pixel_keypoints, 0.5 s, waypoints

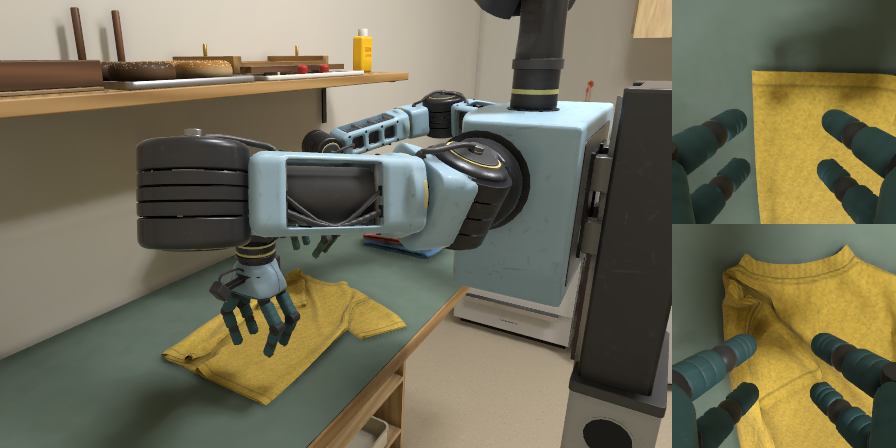R -55 48 1118, -12 91 39, 84 31 -45, 33, tips 18 -25 131, 19 25 131, -19 26 131, -19 -25 131. L -119 178 796, 0 95 31, -85 -16 50, 46, tips 19 31 131, 19 -31 131, -19 -31 131, -19 31 131. Base. Camera 1315, -1 -95 -32

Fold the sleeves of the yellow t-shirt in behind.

R451493489444567483460574483t500502500i500498500m500496500r500502500 L428608506416699507449719505t500500500i500500500m500500500r500500500 B500500500
